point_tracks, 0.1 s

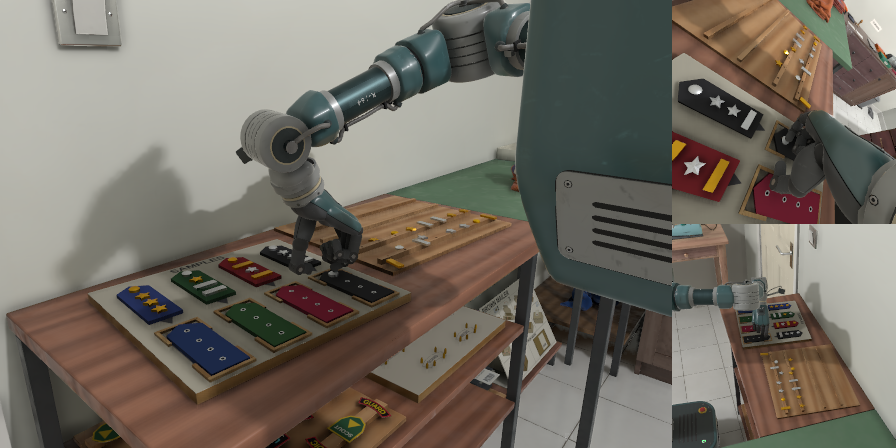R -22 75 747, -10 97 22, 78 -6 62, 20, tips 17 23 106, 17 72 110, 6 44 74, -10 40 66, -21 39 59. Base. Camera 1175, -1 -95 -30
0: (327.9, 193.9, 0.720)
1: (309.3, 275.5, 0.734)
2: (330.9, 272.2, 0.759)
3: (0.017, 0.023, 0.106)
4: (0.017, 0.072, 0.110)
5: (0.006, 0.044, 0.074)
6: (-0.010, 0.040, 0.066)
7: (-0.021, 0.039, 0.059)
base: (0.000, 0.000, 0.000)

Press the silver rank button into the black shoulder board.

0: (329.3, 189.4, 0.720)
1: (310.0, 271.2, 0.734)
2: (332.3, 267.9, 0.759)
4: (0.016, 0.075, 0.111)
6: (-0.010, 0.041, 0.065)
